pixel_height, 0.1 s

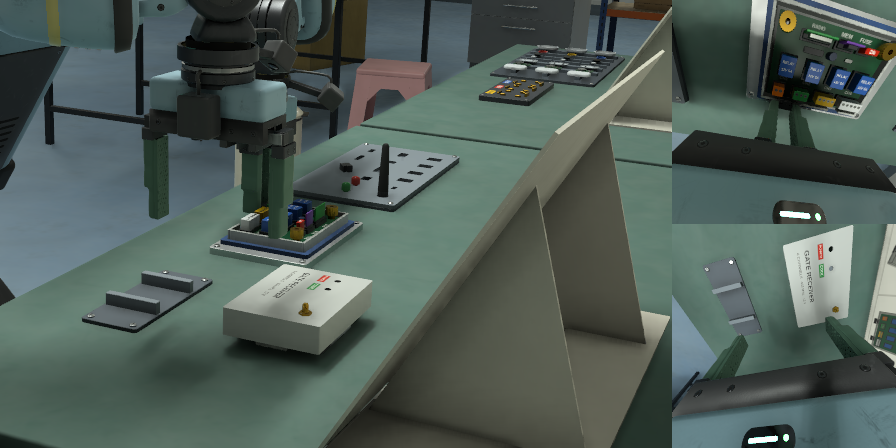R -92 298 959, 1 100 0, 92 -1 -38, 109. L -76 381 1285, 0 100 -1, -38 -1 -92, 17. Base. Camera 412, 1 30 95, 100 -5 0

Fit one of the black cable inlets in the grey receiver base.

R216212114 L256202028500500500483 B500500500
